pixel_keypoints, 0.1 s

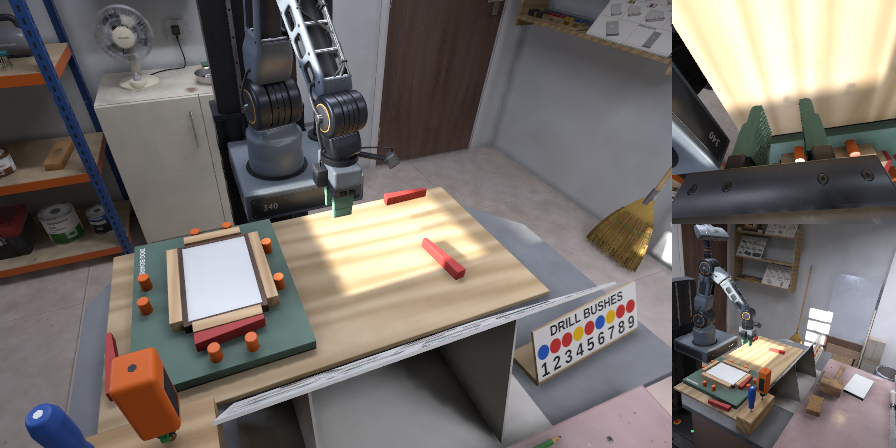R 5 -39 772, -2 78 62, 34 59 -73, 32. Base. Camera 1420, 1 -78 -63

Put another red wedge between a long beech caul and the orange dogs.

R523372553516440547525460550 B500500500
